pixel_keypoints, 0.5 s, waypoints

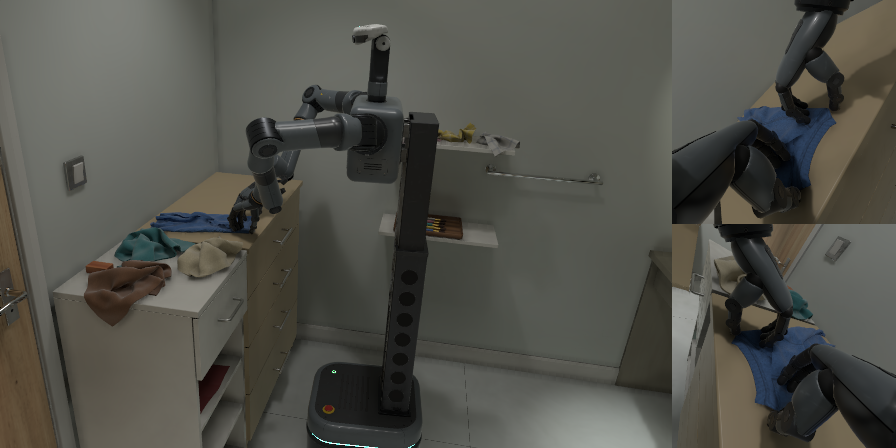R -331 -31 2046, -9 93 35, -83 13 -55, 37, tips 17 20 124, 26 73 125, 6 73 125, -15 73 121. L -330 14 1937, -10 91 41, 84 29 -45, 37, tips 17 -20 123, 26 -73 124, 6 -73 124, -15 -73 121. Base. Camera 1735, 5 -92 -38

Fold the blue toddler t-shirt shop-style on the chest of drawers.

R415443501422486502407490499t500500500i500500499m500500500r500500500 L411460501415509502405503500t501492499i500504500m500502500r500505500 B500500500
